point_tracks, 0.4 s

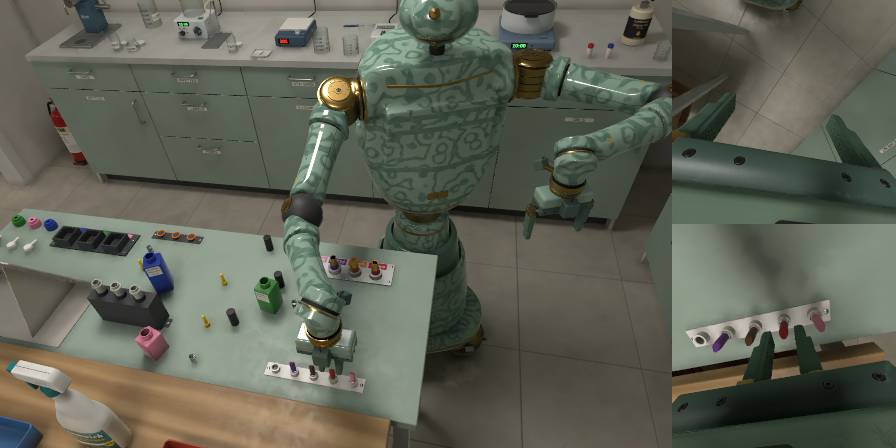R -10 295 981, 9 71 70, 97 10 -23, 25. L 504 12 1103, 9 72 69, 99 -15 2, 110. Base. Camera 952, -9 -72 -69
0: (323.9, 333.4, 0.898)
1: (319.4, 363.5, 0.986)
2: (340.6, 367.3, 0.976)
10: (563.9, 188.6, 1.020)
11: (578.8, 223.8, 1.105)
12: (524.2, 232.4, 1.102)
base: (0.000, 0.000, 0.000)

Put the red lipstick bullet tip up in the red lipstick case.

0: (324.7, 337.1, 0.906)
1: (322.8, 367.1, 0.994)
2: (338.3, 369.9, 0.986)
10: (563.9, 188.7, 1.020)
11: (578.8, 223.9, 1.105)
12: (524.2, 232.5, 1.102)
